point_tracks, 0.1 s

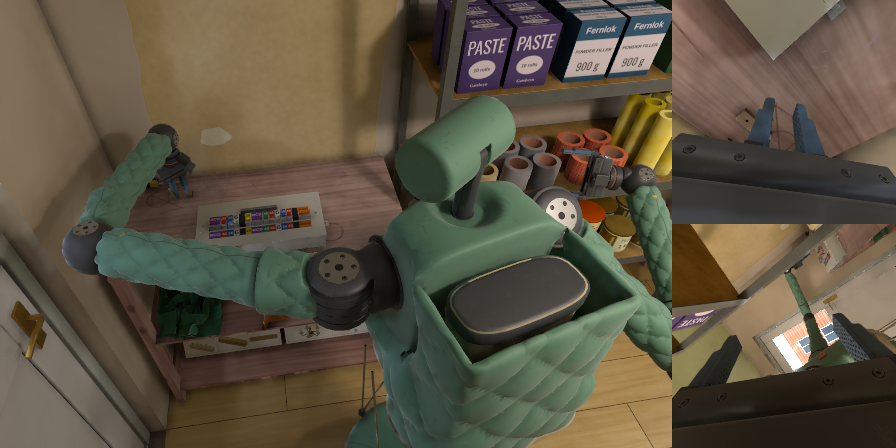R 631 -145 1351, -99 -11 7, -8 92 39, 110. L -509 -107 1578, 3 71 71, -69 53 -50, 24. Base. Camera 1139, -2 -71 -71
0: (603.9, 175.9, 1.342)
1: (566.0, 148.7, 1.325)
2: (553.9, 193.1, 1.376)
10: (170.0, 161.1, 1.494)
11: (174.2, 193.6, 1.568)
12: (185.5, 187.1, 1.589)
base: (0.000, 0.000, 0.000)

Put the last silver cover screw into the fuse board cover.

0: (604.1, 176.0, 1.341)
1: (566.2, 148.8, 1.325)
2: (554.1, 193.2, 1.376)
10: (161.5, 150.7, 1.532)
11: (167.7, 183.8, 1.602)
12: (174.8, 175.8, 1.631)
